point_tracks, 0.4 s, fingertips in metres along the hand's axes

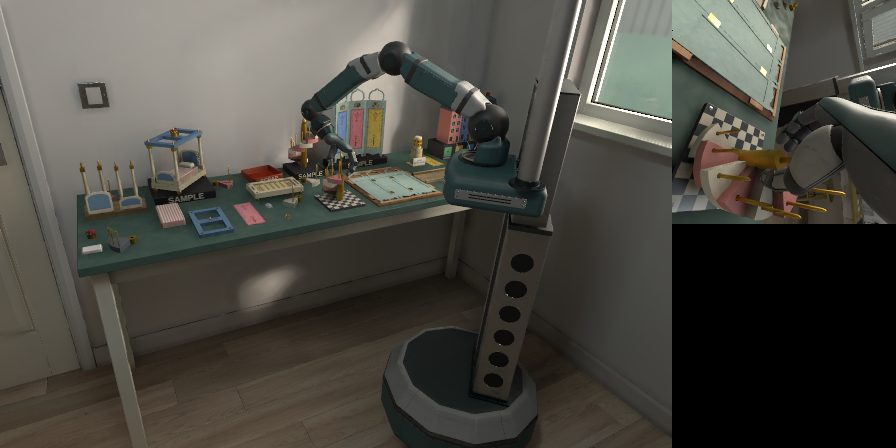R 16 -184 1638, -6 100 5, 100 6 1, 37, tips 16 21 124, 21 73 125, 5 73 125. Base. Camera 1479, 3 -89 -45
0: (341.7, 137.0, 1.632)
1: (331.5, 170.6, 1.638)
2: (347.6, 171.6, 1.638)
3 thumb: (0.016, 0.021, 0.124)
4 index: (0.021, 0.073, 0.125)
5 middle: (0.005, 0.073, 0.125)
base: (0.000, 0.000, 0.000)

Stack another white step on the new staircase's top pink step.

0: (343.8, 119.2, 1.610)
1: (333.0, 153.2, 1.616)
2: (349.7, 154.3, 1.616)
3 thumb: (0.016, 0.020, 0.124)
4 index: (0.021, 0.074, 0.125)
5 middle: (0.005, 0.074, 0.125)
